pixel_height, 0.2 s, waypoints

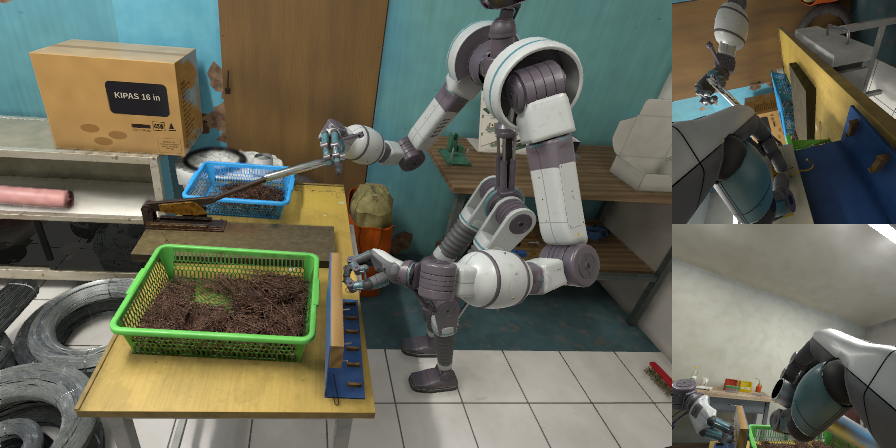R 42 522 1190, 15 48 -87, -34 -80 -50, 26, tips 21 34 154, 30 80 154, 6 81 154. L 72 689 852, -92 39 -6, 10 9 -99, 0, tips 24 -43 133, 28 -67 135, 8 -55 81. Base. Camera 816, 4 53 85, 100 -8 0

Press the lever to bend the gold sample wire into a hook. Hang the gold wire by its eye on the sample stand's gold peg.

R335163294501499500484t500506499m500500500 L342277126500500500500t500501500i500499500m500500500 B500501500
